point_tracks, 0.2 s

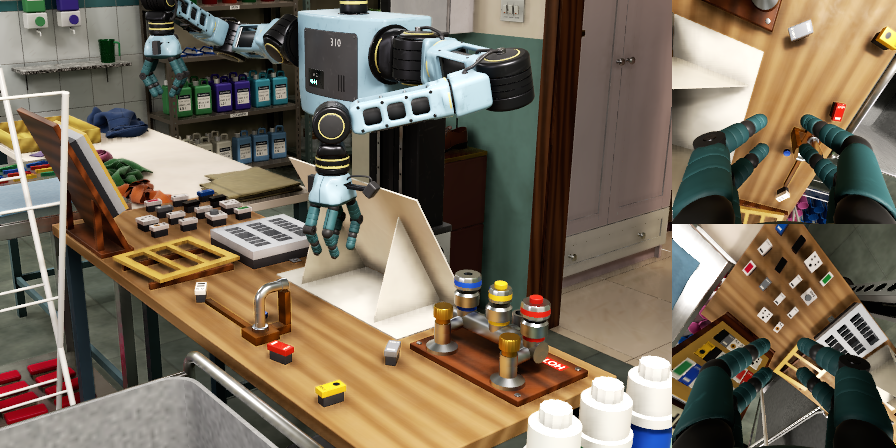R -413 -324 2091, 1 95 31, 99 4 -15, 27, tips 19 -22 131, 19 22 131, -19 22 131, -19 -22 131. L -4 37 1535, 2 95 30, -55 26 -80, 33, tips 18 25 131, 19 -25 131, -19 -25 131, -19 25 131. Base. Camera 684, -1 -95 -31
0: (161.3, 39.2, 2.054)
1: (155.6, 89.3, 2.094)
2: (174.3, 89.6, 2.087)
3: (0.019, -0.022, 0.131)
4: (0.019, 0.022, 0.131)
5: (-0.019, 0.022, 0.131)
6: (-0.019, -0.022, 0.131)
10: (331.7, 178.6, 1.499)
11: (324.5, 248.1, 1.514)
12: (341.0, 239.7, 1.557)
13: (0.018, 0.025, 0.131)
14: (0.019, -0.025, 0.131)
15: (-0.019, -0.025, 0.131)
16: (-0.019, 0.025, 0.131)
base: (0.000, 0.000, 0.000)

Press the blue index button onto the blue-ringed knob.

0: (161.3, 39.2, 2.054)
1: (155.6, 89.4, 2.094)
2: (174.2, 89.6, 2.087)
10: (305.6, 179.7, 1.549)
11: (294.7, 245.6, 1.572)
12: (318.9, 239.8, 1.601)
13: (0.018, 0.024, 0.131)
